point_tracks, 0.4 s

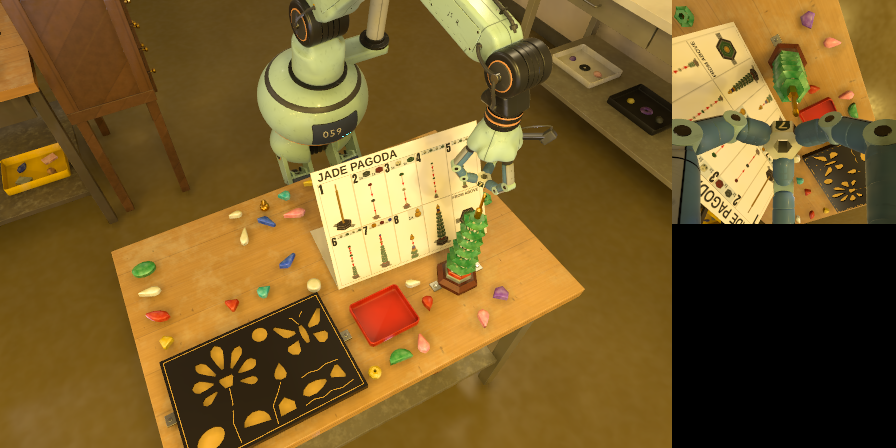R 282 -82 932, 3 61 79, -52 68 -51, 21, tips 0 -20 132, 16 9 132, -15 8 132. Base. Camera 1029, -2 -61 -79
0: (496.2, 133.0, 0.838)
1: (485.3, 173.6, 0.943)
2: (477.3, 187.3, 0.922)
3: (0.000, -0.020, 0.132)
4: (0.016, 0.009, 0.132)
5: (-0.015, 0.008, 0.132)
base: (0.000, 0.000, 0.000)

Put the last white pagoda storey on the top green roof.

0: (495.8, 137.1, 0.833)
1: (483.6, 180.2, 0.934)
2: (478.0, 189.0, 0.920)
3: (0.000, -0.017, 0.130)
4: (0.010, 0.006, 0.128)
5: (-0.009, 0.005, 0.128)
